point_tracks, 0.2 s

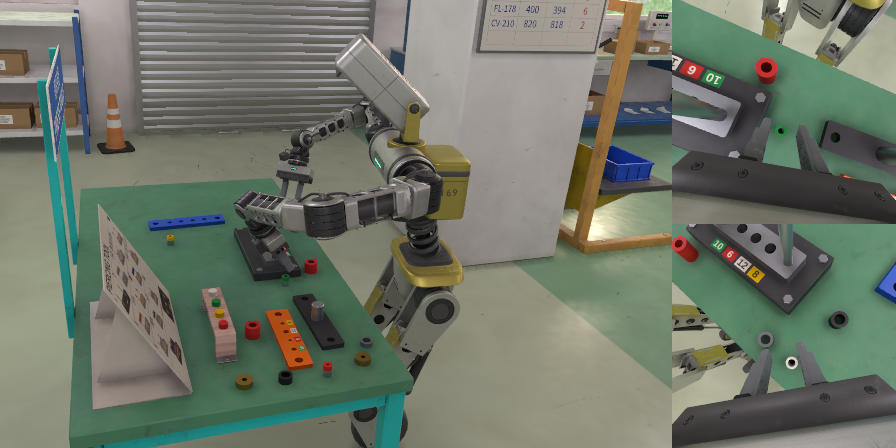R -151 -70 2091, -20 98 -6, -95 -18 26, 36. L -134 104 1723, 39 72 58, 48 38 -79, 36. Base. Camera 861, 6 -91 -40
0: (296.0, 165.2, 2.099)
1: (296.2, 202.8, 2.084)
2: (280.3, 199.8, 2.099)
10: (264.6, 229.9, 1.654)
11: (289.2, 266.5, 1.701)
12: (280.4, 257.5, 1.746)
base: (0.000, 0.000, 0.000)

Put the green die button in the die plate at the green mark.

0: (298.1, 167.0, 2.122)
1: (296.8, 203.9, 2.103)
2: (281.4, 200.6, 2.120)
10: (264.4, 229.9, 1.654)
11: (289.1, 266.6, 1.701)
12: (280.3, 257.5, 1.745)
